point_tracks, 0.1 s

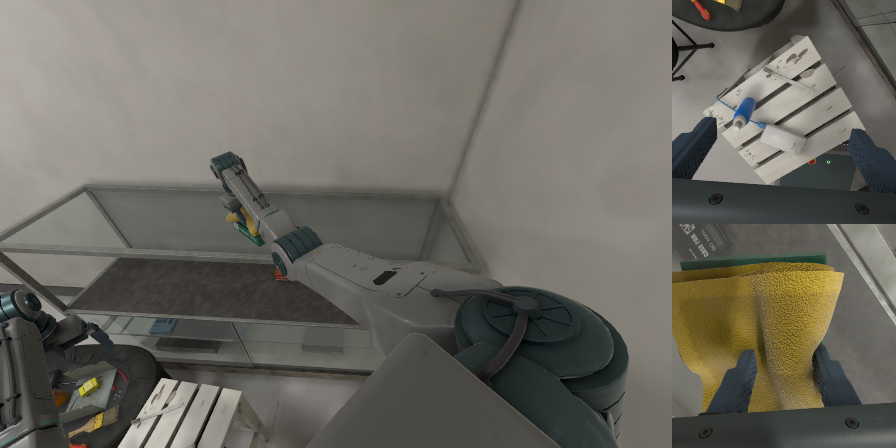R -302 -28 848, 5 65 76, -62 61 -49, 46. L -625 332 586, 0 78 62, 75 -41 52, 110. Camera 1617, 0 -78 -62
0: (236.9, 189.1, 0.757)
1: (256.3, 209.6, 0.864)
2: (241.2, 220.8, 0.832)
10: (39.5, 335.6, 0.512)
11: (110.0, 342.1, 0.620)
12: (39.9, 380.3, 0.552)

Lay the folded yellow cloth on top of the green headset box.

0: (236.3, 187.4, 0.753)
1: (255.9, 208.2, 0.860)
2: (240.7, 219.4, 0.827)
10: (39.6, 335.6, 0.512)
11: (110.1, 342.1, 0.620)
12: (39.9, 380.2, 0.552)
